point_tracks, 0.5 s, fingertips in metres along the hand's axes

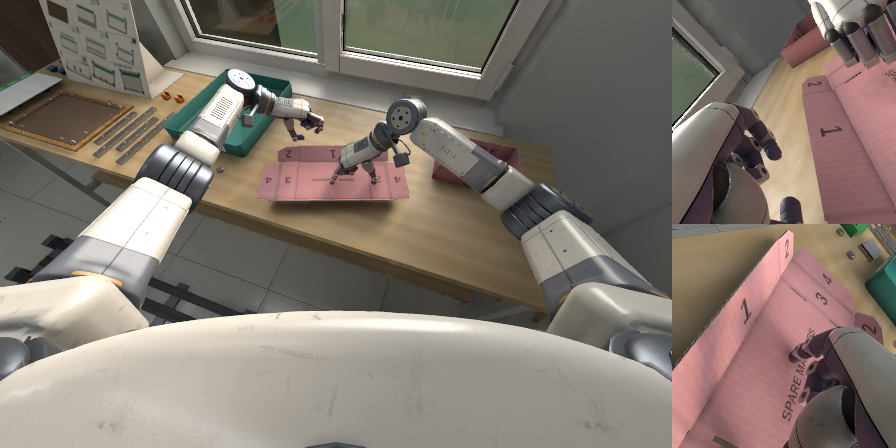R 48 -122 654, 0 49 87, -100 0 0, 72, tips 15 -13 122, 15 105 123, 6 44 74, -10 40 66, -21 39 60. L -76 -269 703, 39 43 81, -92 25 30, 21, tips 17 -21 106, 17 -72 107, 6 -44 74, -10 -40 66, -21 -39 60. Base. Head 0 60. Camera 517, 0 -50 -87
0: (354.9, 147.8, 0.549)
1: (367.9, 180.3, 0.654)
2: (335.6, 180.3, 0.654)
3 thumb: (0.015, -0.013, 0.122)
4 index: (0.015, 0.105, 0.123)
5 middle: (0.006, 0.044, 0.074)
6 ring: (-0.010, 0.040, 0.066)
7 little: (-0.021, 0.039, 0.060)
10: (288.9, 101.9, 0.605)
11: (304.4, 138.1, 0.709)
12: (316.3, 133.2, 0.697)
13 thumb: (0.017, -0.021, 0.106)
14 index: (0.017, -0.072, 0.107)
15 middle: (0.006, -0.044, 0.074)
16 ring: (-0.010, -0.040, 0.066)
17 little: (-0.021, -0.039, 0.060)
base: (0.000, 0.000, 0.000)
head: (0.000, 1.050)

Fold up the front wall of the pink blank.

0: (353.7, 154.1, 0.568)
1: (365.5, 184.8, 0.671)
2: (339.0, 185.4, 0.673)
3 thumb: (0.012, -0.007, 0.123)
4 index: (0.016, 0.091, 0.127)
7 little: (-0.021, 0.039, 0.061)
10: (296.6, 112.8, 0.620)
11: (309.7, 146.8, 0.724)
12: (320.3, 142.9, 0.714)
13 thumb: (0.017, -0.023, 0.106)
14 index: (0.017, -0.068, 0.107)
